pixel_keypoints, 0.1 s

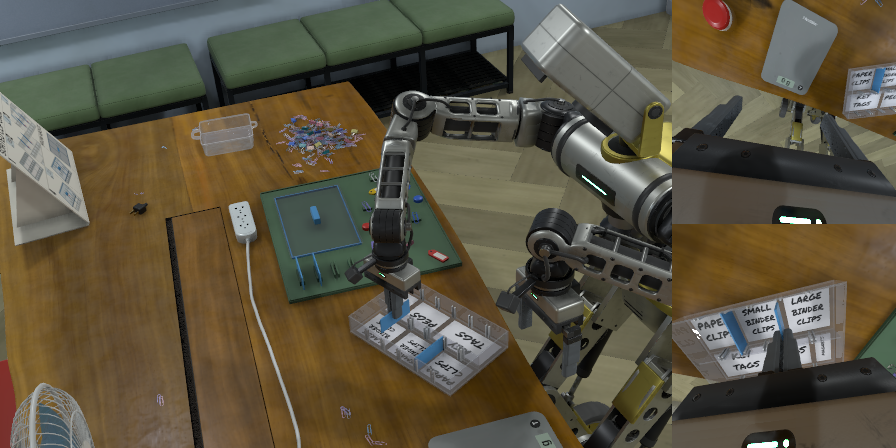R 118 174 1747, 10 81 57, -68 -37 64, 2. L 325 185 1348, 10 81 57, -37 -50 78, 110. Base. Camera 1238, -10 -81 -57

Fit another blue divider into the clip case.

R553559501559632502554627500 L711588500 B500500500
